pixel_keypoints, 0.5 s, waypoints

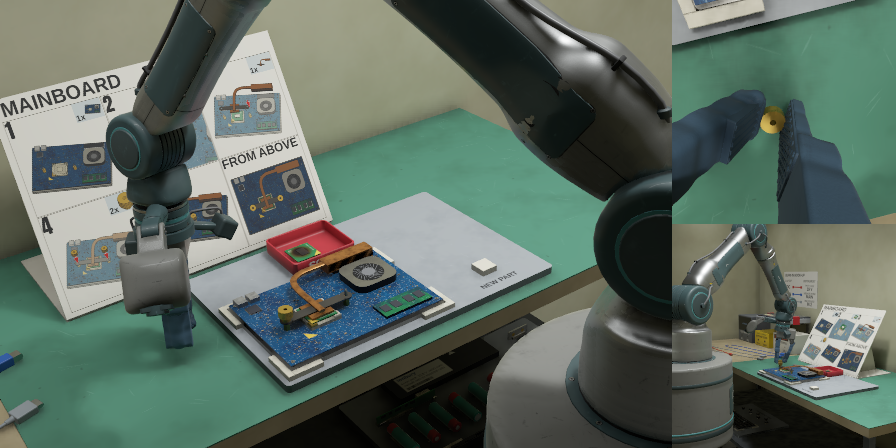R -190 135 1159, 6 92 38, 7 37 -93, 16. Camera 710, -5 -87 -49

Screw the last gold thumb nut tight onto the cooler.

R338472482352606477354617490
